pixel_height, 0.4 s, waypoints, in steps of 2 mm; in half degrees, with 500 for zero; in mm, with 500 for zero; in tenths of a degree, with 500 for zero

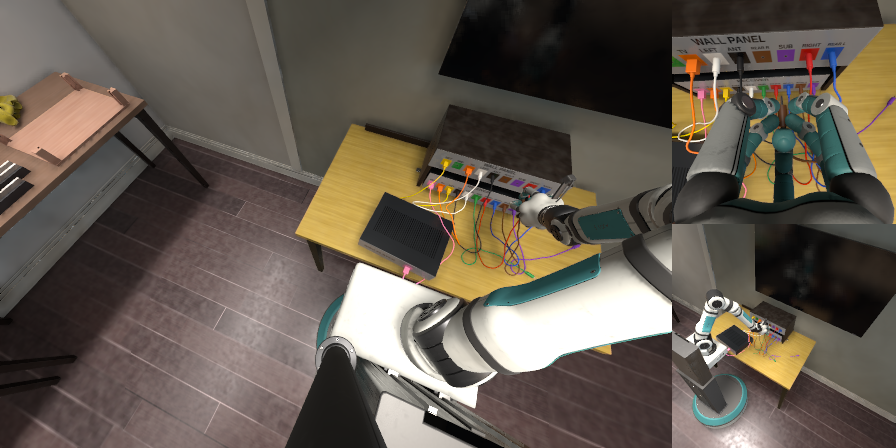R 612 635 366, 29 70 65, 29 58 -76, 18, tips 0 -22 147, 21 -7 147, 8 4 143, 12 -17 93, -11 -6 145. Base. Camera 1637, 0 91 42, 100 0 0

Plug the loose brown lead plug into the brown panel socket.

R510192490501495498497t500500500i500500500m489493491r500500501l515507490 B500500500
